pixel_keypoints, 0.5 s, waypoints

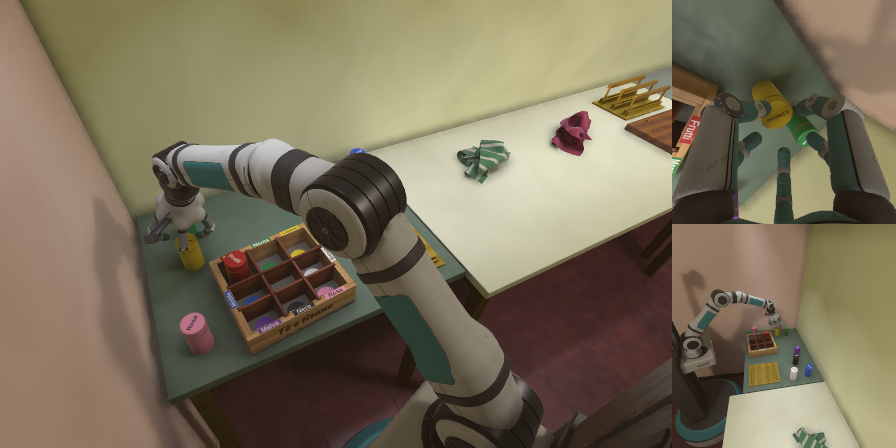R -364 15 901, -30 49 82, -23 -87 44, 60, tips 0 -38 147, 35 -12 147, 23 31 146, -22 31 147, -36 -12 146. Base. Camera 786, 1 -70 -71

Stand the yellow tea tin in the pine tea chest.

R350488536351546533350504531t500500500i500500500m500500500r500500500l500500500 B500500500
